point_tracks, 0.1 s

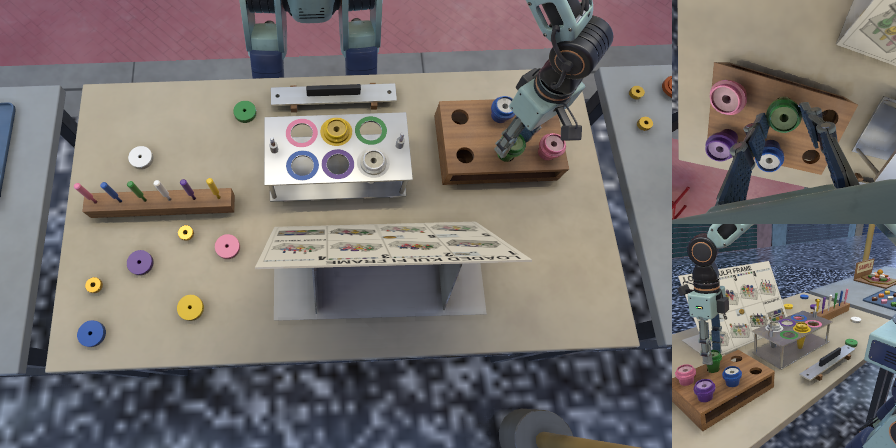R 352 -165 1009, -1 32 95, -83 53 -18, 50. Base. Camera 1022, 1 -32 -95
0: (537.8, 106.1, 0.895)
1: (528.3, 130.1, 1.015)
2: (500.8, 147.9, 1.002)
base: (0.000, 0.000, 0.000)

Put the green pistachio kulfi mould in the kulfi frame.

0: (546.4, 93.9, 0.859)
1: (534.0, 121.3, 0.978)
2: (508.7, 137.6, 0.967)
